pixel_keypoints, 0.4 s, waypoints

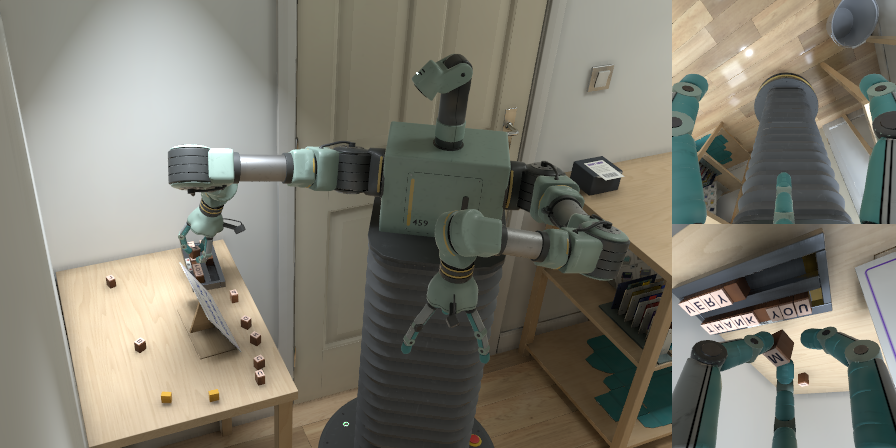R -373 72 2128, -34 72 60, -49 41 -77, 27, tips 0 -20 146, 22 14 147, -15 10 145. L 206 211 1494, -4 83 56, -92 18 -33, 142, tips 0 82 147, 71 -41 147, -71 -41 147. Base. Camera 1361, 4 -83 -56

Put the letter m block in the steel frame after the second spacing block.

R384499518381540518371545526t500505498i500500500m504494498 L616592500 B500500500
